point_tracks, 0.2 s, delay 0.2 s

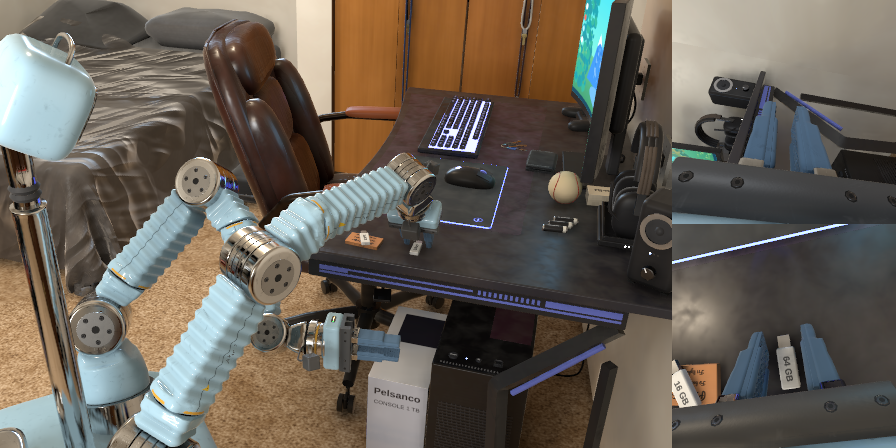R 166 27 1437, 18 47 86, 95 15 -28, 34. L 101 221 1272, 98 9 -15, -1 89 46, 18. Camera 1473, 0 -88 -47
0: (412.9, 207.4, 1.334)
1: (404.7, 234.5, 1.445)
2: (431.0, 238.7, 1.430)
10: (325.8, 339.5, 1.291)
11: (391.6, 355.6, 1.281)
12: (392.5, 338.4, 1.263)

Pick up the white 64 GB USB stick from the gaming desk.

0: (412.8, 207.4, 1.333)
1: (412.9, 235.9, 1.439)
2: (422.7, 237.4, 1.434)
10: (325.7, 339.5, 1.291)
11: (391.5, 355.5, 1.281)
12: (392.4, 338.4, 1.263)
